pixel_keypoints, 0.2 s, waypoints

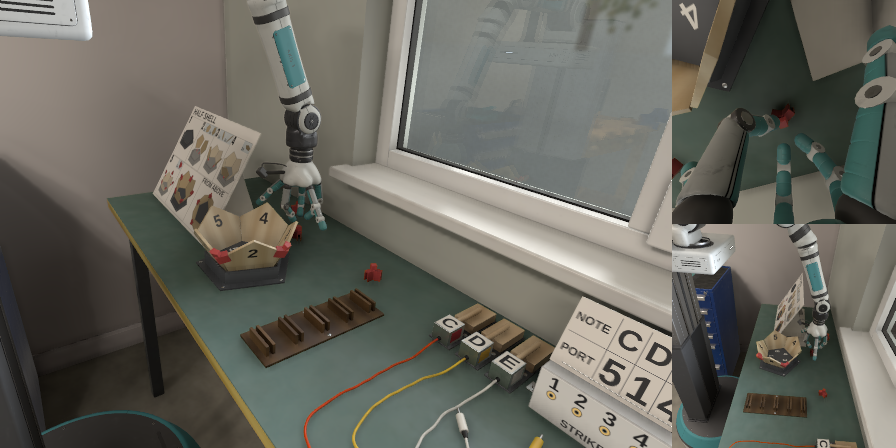R -98 -24 1087, -7 91 40, 61 -27 74, 28, tips 0 -22 146, 113 -37 129, 13 18 147, -13 17 146, -112 -37 129. Base. Camera 486, 7 -91 -40

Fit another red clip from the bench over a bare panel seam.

R464423502455493500469484505i500500501m499499500r500501500l501501501 B500500501
